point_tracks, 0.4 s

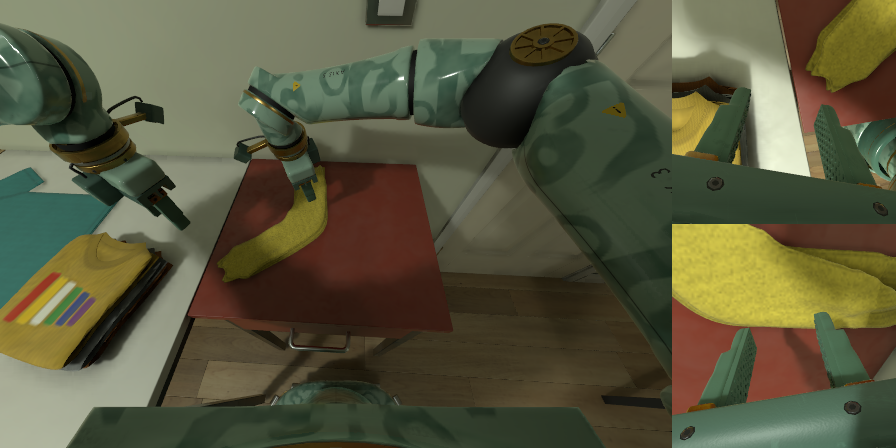R -67 -84 509, 12 43 90, -38 -81 44, 46. L -283 -15 378, 0 57 82, 88 38 -27, 51. Base. Head 0 55. Camera 1228, 0 -57 -82
0: (289.9, 147.4, 0.402)
1: (310.6, 197.2, 0.494)
2: (301.2, 175.4, 0.524)
10: (108.1, 155.8, 0.280)
11: (181.8, 222.0, 0.369)
12: (153.4, 206.3, 0.388)
base: (0.000, 0.000, 0.000)
head: (0.000, 0.958)

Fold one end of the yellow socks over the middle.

0: (286.8, 156.6, 0.391)
1: (299.6, 211.5, 0.476)
2: (303.9, 186.2, 0.511)
10: (79.5, 146.3, 0.278)
11: (166.2, 213.0, 0.369)
12: (126.6, 202.1, 0.382)
head: (-0.002, 0.960)
